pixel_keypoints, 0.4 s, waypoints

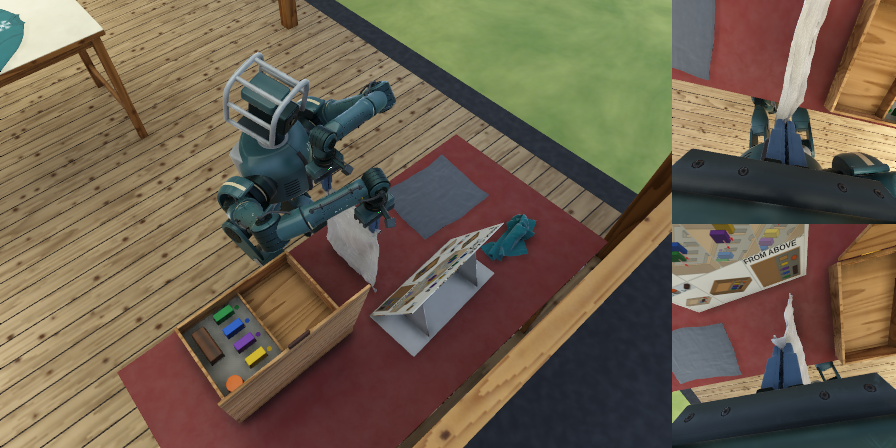R 110 10 1412, 4 56 83, -77 54 -33, 2. L -29 -119 1509, 4 57 82, -77 54 -34, 2. Base. Camera 1485, -3 -57 -82

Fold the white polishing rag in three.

R546466527547499524543504526 L498403525497443524501440522 B500500500
